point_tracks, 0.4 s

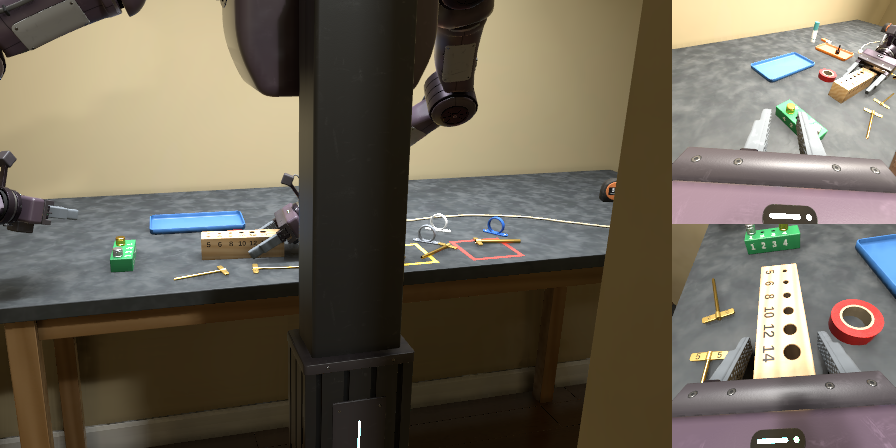R -183 49 1548, -84 54 1, -18 -30 94, 79. L -544 -22 1392, 48 8 87, 86 14 -49, 30. Base. Camera 543, 2 -95 -31
0: (298.3, 216.0, 1.546)
1: (254.4, 252.3, 1.501)
2: (251.5, 237.7, 1.594)
10: (10.8, 205.9, 1.287)
11: (72.4, 213.8, 1.380)
12: (55.6, 210.5, 1.404)
base: (0.000, 0.000, 0.000)

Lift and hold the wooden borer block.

0: (298.4, 215.9, 1.546)
1: (253.9, 249.1, 1.520)
2: (252.2, 240.3, 1.576)
10: (10.7, 205.9, 1.287)
11: (72.2, 213.8, 1.380)
12: (55.5, 210.5, 1.404)
